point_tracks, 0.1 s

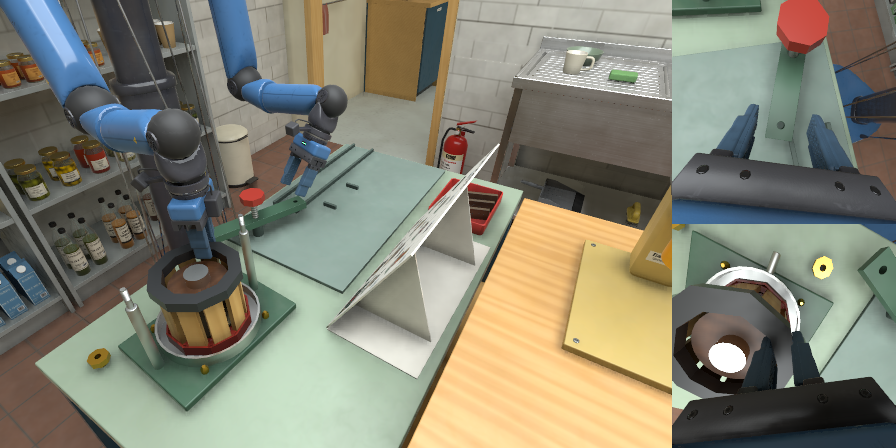R -243 43 725, 1 80 60, 1 -60 80, 22. L -106 -97 982, -43 87 25, -59 -48 65, 60. Base. Camera 1420, -1 -80 -60
0: (189.3, 191.0, 0.654)
1: (201.2, 253.3, 0.709)
2: (207.4, 238.8, 0.742)
10: (312.8, 140.4, 0.951)
11: (284.9, 177.9, 1.007)
12: (301.5, 191.2, 0.956)
base: (0.000, 0.000, 0.000)

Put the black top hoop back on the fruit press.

0: (189.7, 190.7, 0.654)
1: (202.2, 251.5, 0.712)
2: (206.9, 240.5, 0.738)
10: (310.0, 141.2, 0.948)
11: (282.2, 178.8, 1.004)
12: (298.7, 192.2, 0.953)
